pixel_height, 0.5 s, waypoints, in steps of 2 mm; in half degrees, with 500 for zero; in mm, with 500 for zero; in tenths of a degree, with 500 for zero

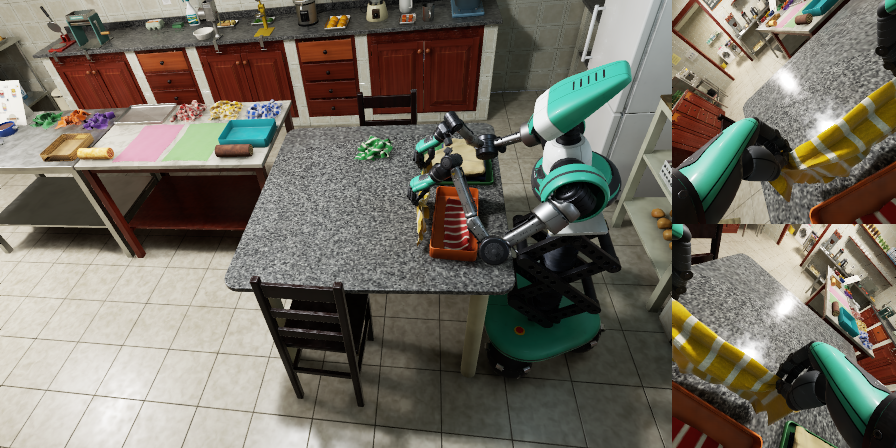R 228 1089 1480, 0 100 -1, -99 0 17, 0, tips 17 46 121, 22 59 125, 3 58 125, -13 53 122, -28 55 109. L 179 1090 1272, -2 100 1, 96 2 -27, 0, tips 15 -54 119, 22 -60 126, 3 -57 125, -13 -52 121, -27 -53 109. Base. Camera 2109, -9 68 73, 99 13 0

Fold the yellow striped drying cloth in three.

R425174486501499504500t503527484i498481492m501490495r500500500l500500500 L421208485501503503500t504479486i497523490m502510495r500500500l500500500 B501500500
